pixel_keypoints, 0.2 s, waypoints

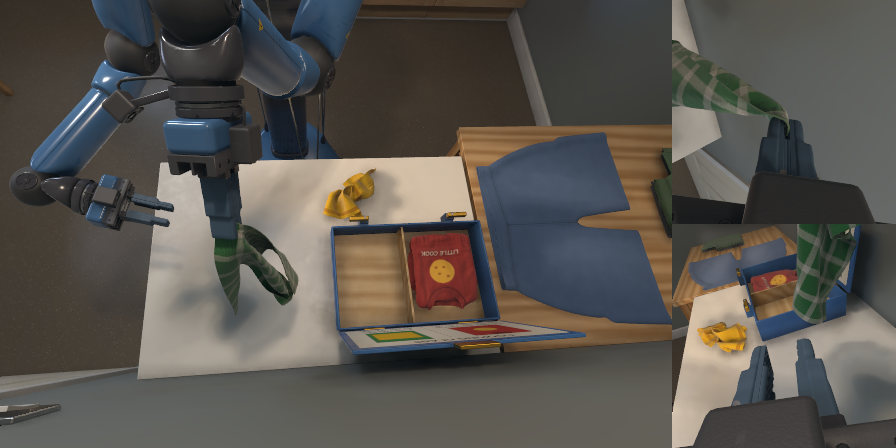R -348 -19 691, 94 23 25, -14 94 -32, 22. L -127 2 394, 0 91 41, -18 41 -90, 2. Base. Camera 947, 7 -31 -95

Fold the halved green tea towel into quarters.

R264463500332470500326499500 L379321525389487508396481499 B500500500
